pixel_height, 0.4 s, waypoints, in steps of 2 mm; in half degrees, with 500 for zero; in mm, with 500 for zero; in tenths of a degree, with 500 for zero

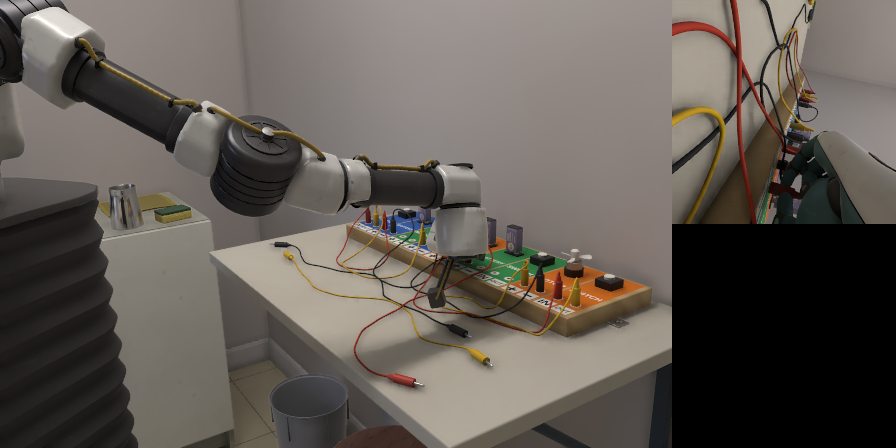R 222 357 1007, 66 48 58, -64 -6 77, 0, tips 15 36 106, 18 57 109, 7 45 63, -10 43 56, -22 42 51. Base. Camera 1261, -1 28 96, 100 5 0

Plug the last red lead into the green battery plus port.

R464244463499500500513t503490502i499510498m500498511r500497508l501497506 B500500500
